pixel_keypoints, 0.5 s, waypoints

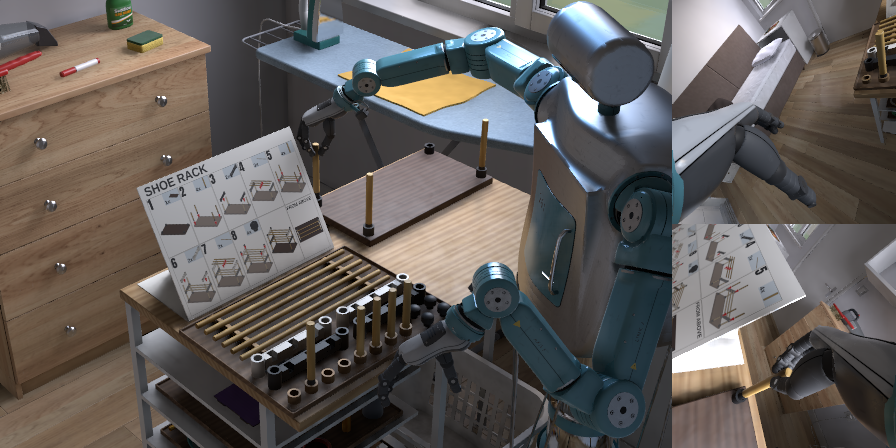R -47 -176 2562, -6 83 56, -99 -11 5, 7, tips 15 36 124, 23 55 125, 7 61 125. L 136 267 1727, 0 85 52, 98 -9 15, 96, tips 15 12 123, 21 -106 124, 4 -106 125. Base. Camera 1362, 0 -85 -52

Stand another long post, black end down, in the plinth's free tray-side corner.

R482326502484393502476392501t499509497i500499500m499493497 L586657500 B500500500
